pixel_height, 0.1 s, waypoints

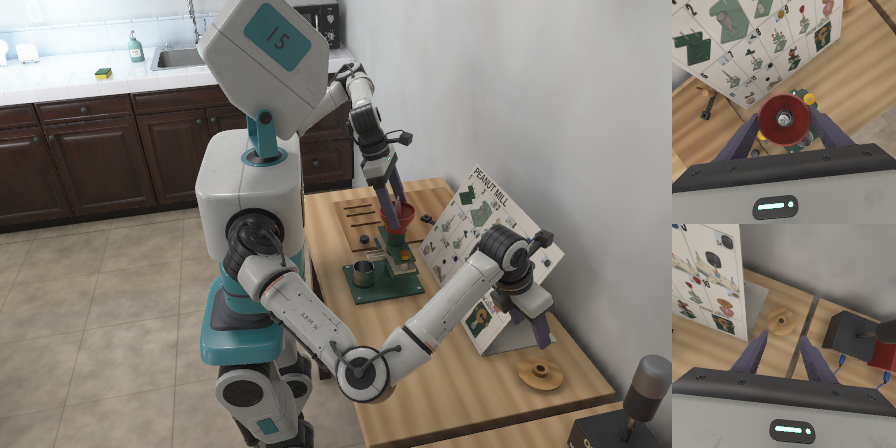R 353 743 725, 38 91 18, 42 0 -91, 60. L 135 712 1103, 32 94 -10, -30 0 -96, 89. Base. Camera 924, -2 56 83, 100 3 0

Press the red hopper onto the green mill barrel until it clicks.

R530329181500500500500 L397220191500500501491 B500500500
